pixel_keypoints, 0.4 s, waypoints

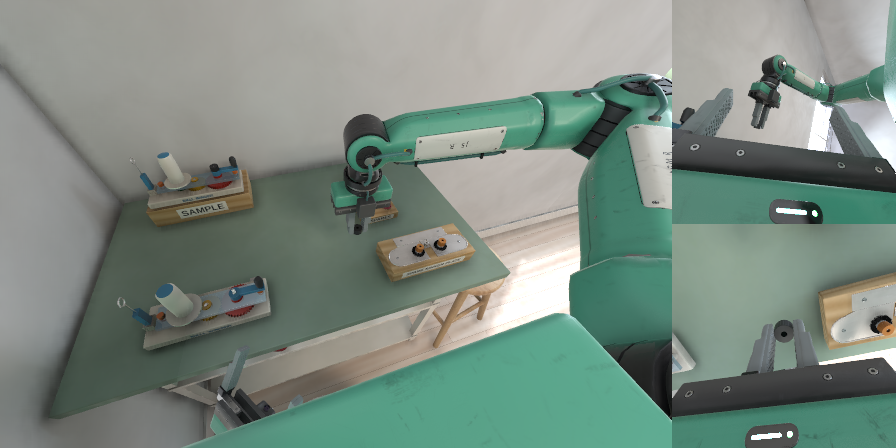R 48 6 569, 0 66 76, 97 -17 15, 21. L -107 237 390, 36 -93 -12, 80 37 -47, 110. Base. Head -17 48. Camera 546, 0 -67 -74

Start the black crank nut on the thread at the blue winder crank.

R475462426476528435483520441 L405825500 B500500500 E501500
